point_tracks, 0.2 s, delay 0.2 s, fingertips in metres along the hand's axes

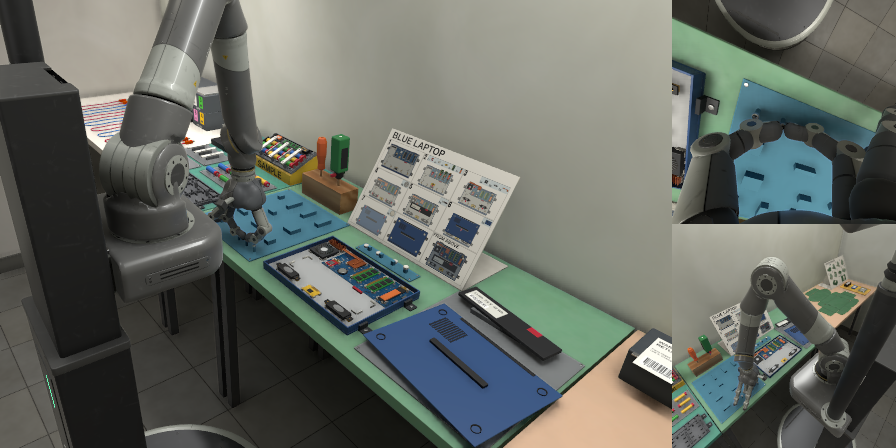R -238 39 1421, -4 88 47, -86 -27 43, 1, tips 0 -14 158, 30 124 157, 0 10 160, -30 123 158. Base. Camera 737, 5 -88 -47
0: (243.3, 196.6, 1.365)
1: (248.2, 238.8, 1.416)
2: (241.8, 236.6, 1.425)
3 thumb: (0.000, -0.014, 0.158)
4 index: (0.030, 0.124, 0.157)
5 middle: (0.000, 0.010, 0.160)
6 ring: (-0.030, 0.123, 0.158)
base: (0.000, 0.000, 0.000)

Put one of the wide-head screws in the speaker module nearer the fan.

0: (243.3, 195.6, 1.363)
1: (248.0, 237.9, 1.416)
2: (242.0, 235.8, 1.424)
3 thumb: (0.000, -0.010, 0.154)
4 index: (0.030, 0.110, 0.169)
5 middle: (0.000, 0.004, 0.156)
6 ring: (-0.030, 0.111, 0.168)
